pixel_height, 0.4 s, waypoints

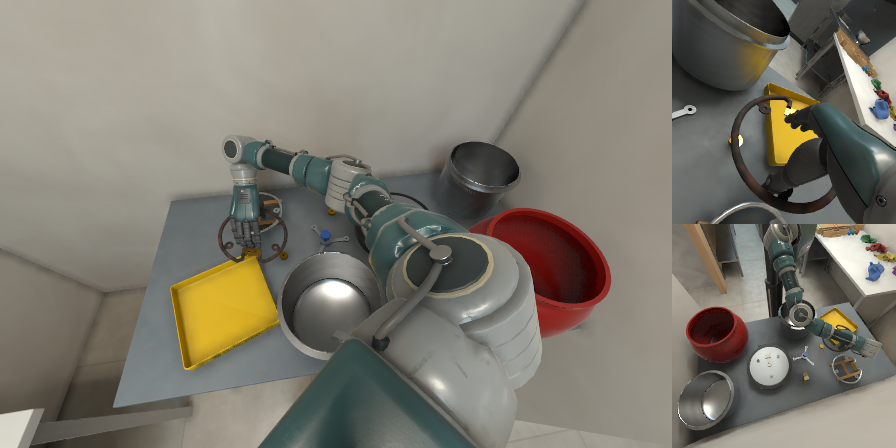R -221 606 389, 1 100 -8, 3 -8 -100, 96, tips 16 -6 125, 21 106 124, 5 105 126, -13 108 121, -28 105 102. Base. Head -48 56. Camera 733, 0 83 56, 100 0 0

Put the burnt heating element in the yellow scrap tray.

R236256114499501500500t504469486i501506497m496533486r501502499l500500500 B500500500 E500500
